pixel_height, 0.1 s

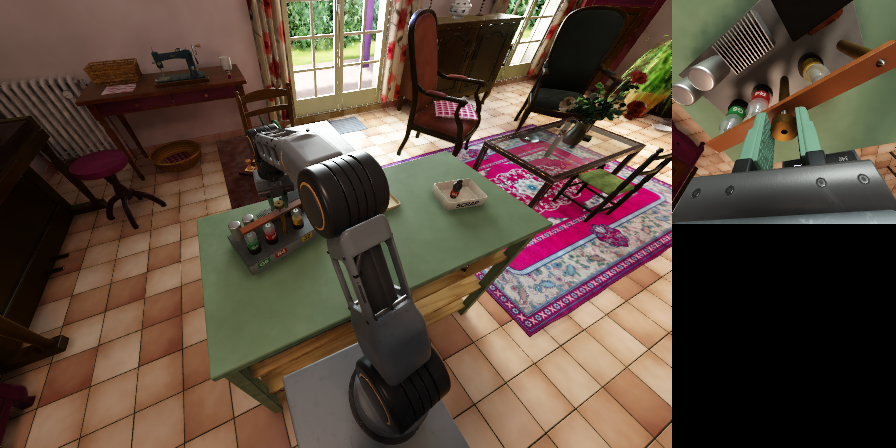R -167 472 536, 0 100 0, 95 0 31, 26. Base. Camera 652, 0 73 69, 100 0 0

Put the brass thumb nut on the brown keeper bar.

R278202178500500500474 B500500500
